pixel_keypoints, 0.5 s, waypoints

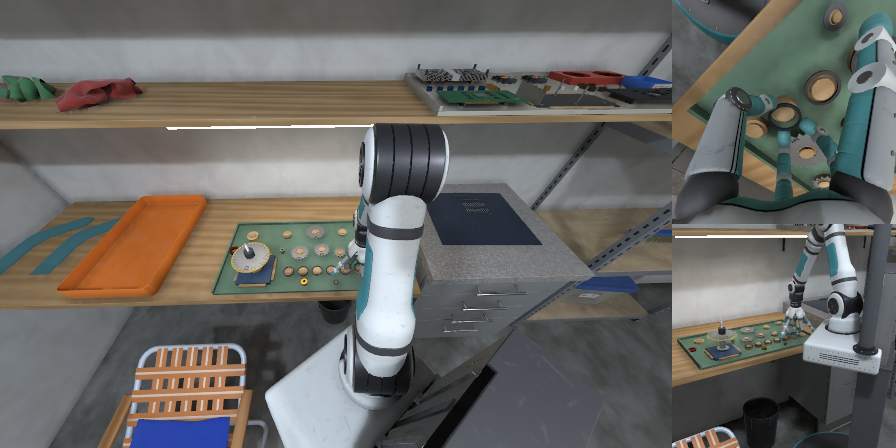R 94 166 874, 0 70 71, -2 -71 70, 39, tips 0 -26 146, 104 -34 136, 17 23 146, -16 22 146, -104 -34 137. Base. Camera 781, 0 -71 -71

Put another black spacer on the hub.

R525528485524565492522550481t500504498i493502504m497496498r502497499l501500501 B500500500
